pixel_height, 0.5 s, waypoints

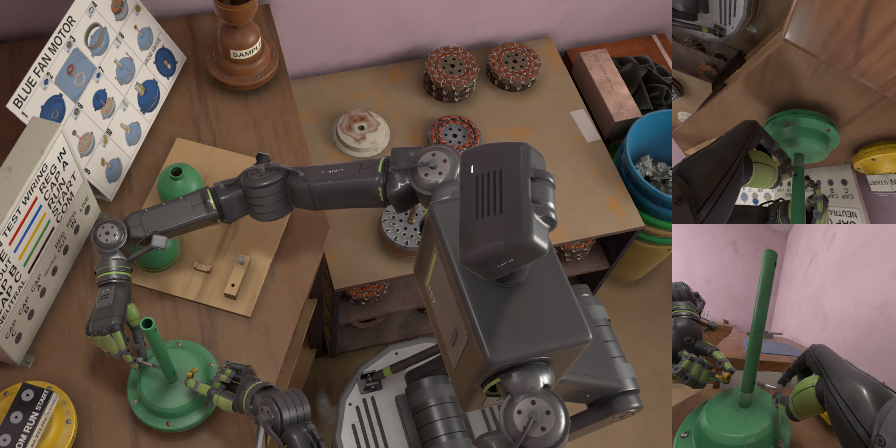R -311 1316 493, 38 66 -65, -26 -60 -76, 3, tips 15 33 124, 16 57 125, 6 45 62, -10 43 56, -22 41 51. L -210 1326 453, -94 11 33, -23 -91 -34, 0, tips 15 -39 125, 16 -54 126, 7 -43 68, -10 -42 60, -22 -40 55. Base. Camera 1433, 2 86 51, 100 -3 0

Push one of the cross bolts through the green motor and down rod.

R139359118500500500497t501511497i502488496m500500500r500500500l500500500 L194383107t501493498i500503499m500500500r500500500l500500500 B500500500
